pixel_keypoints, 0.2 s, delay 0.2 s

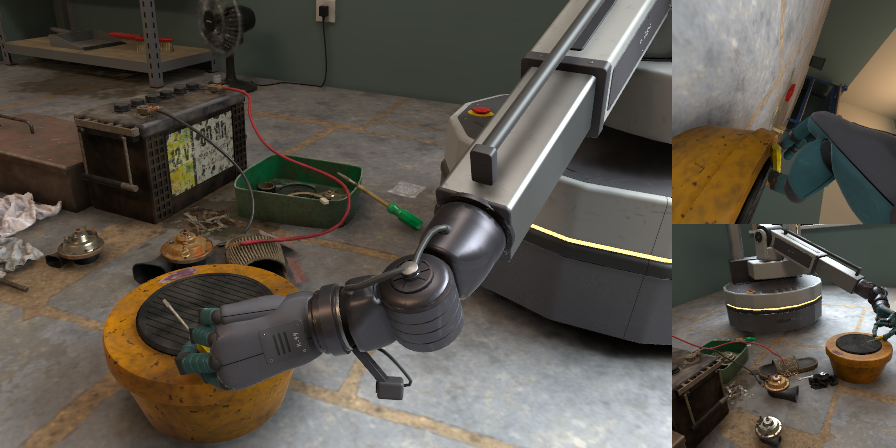R -130 129 571, -65 6 75, -71 29 -64, 24, tips 15 28 122, 24 67 123, 6 67 122, -9 31 78, -18 32 70. Camera 517, 3 -89 -45

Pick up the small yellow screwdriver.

R441711503395672505356703500t500500500i500500500m500500500r500500499l500500500
